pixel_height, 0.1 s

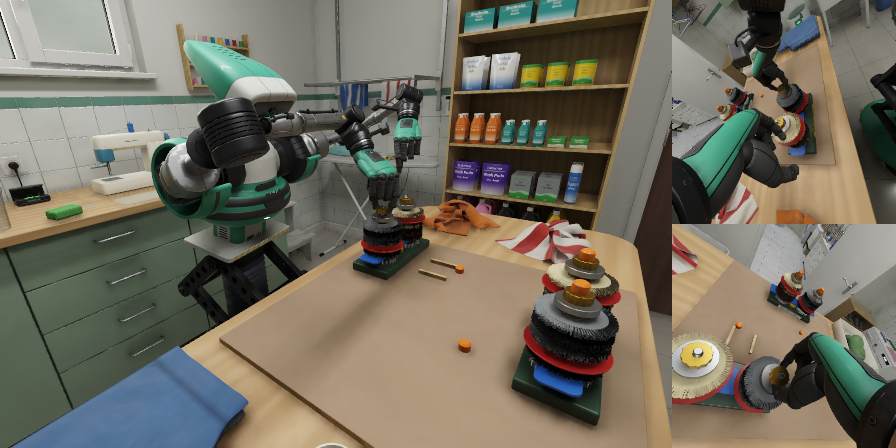R 106 239 752, 1 100 0, 60 0 -80, 17, tips 12 24 124, 15 67 125, 7 45 63, -10 43 56, -22 42 51. L 181 185 960, 0 100 0, 23 0 97, 28, tips 15 -17 124, 15 -76 125, 6 -44 74, -10 -41 66, -22 -39 60. Base. Camera 413, -1 35 94, 100 3 0

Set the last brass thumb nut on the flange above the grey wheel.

R382205175500550501485t504514497i502488497m500500500r500499500l500500500 L399166228500500500501t500500500i500500500m500500500r500500500l500500500 B500500500
